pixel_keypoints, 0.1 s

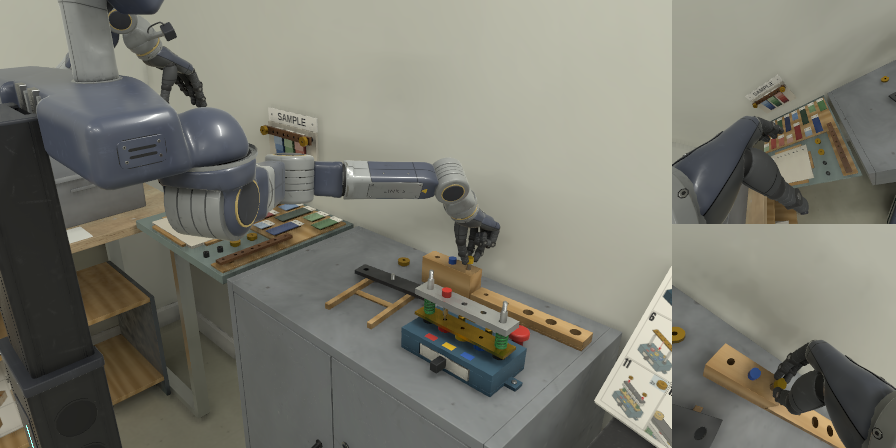R 291 71 1217, 2 92 40, 73 -29 62, 10, tips 15 34 124, 24 58 126, 7 60 125, -9 40 58, -21 40 53. L -346 -264 1256, 2 92 39, -54 34 -77, 96, tips 15 12 123, 21 -106 124, 4 -106 125, -13 -107 122, -28 -104 102. Base. Camera 1555, -2 -92 -40

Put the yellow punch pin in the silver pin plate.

R636450484629530487635526482t501512496i499494498m500494497r499501499l500500499 L340242500 B500500500
